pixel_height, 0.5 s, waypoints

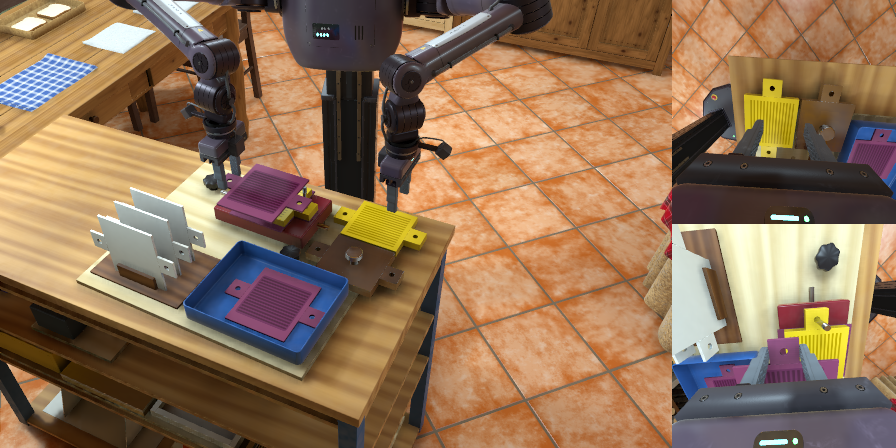R -252 892 1159, 1 100 0, 46 -1 89, 43. L 120 897 1087, 0 100 0, -45 0 -89, 58. Base. Camera 1052, -1 67 75, 100 2 0

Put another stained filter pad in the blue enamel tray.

R229242123500500502489 L398196155 B500500500
